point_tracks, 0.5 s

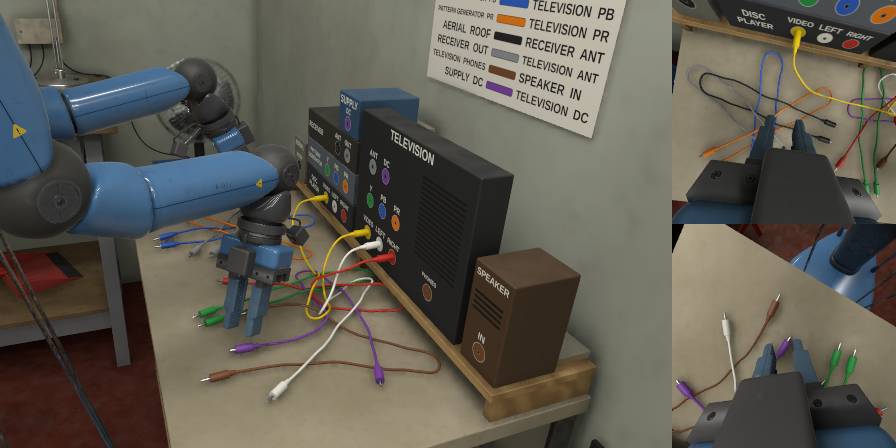R -135 143 804, -20 97 11, -89 -23 39, 27. L -170 -81 1099, 35 77 54, 38 41 -83, 27. Base. Camera 1308, 5 -90 -43
0: (257.4, 241.5, 0.791)
1: (255.1, 327.1, 0.795)
2: (228.5, 317.3, 0.814)
10: (221.1, 129.7, 1.034)
11: (252.0, 186.3, 1.079)
12: (246.0, 177.9, 1.118)
base: (0.000, 0.000, 0.000)

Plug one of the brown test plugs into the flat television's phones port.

0: (251.9, 229.3, 0.768)
1: (254.0, 315.6, 0.783)
2: (227.0, 305.8, 0.802)
10: (220.9, 129.6, 1.034)
11: (251.8, 186.2, 1.079)
12: (245.8, 177.7, 1.118)
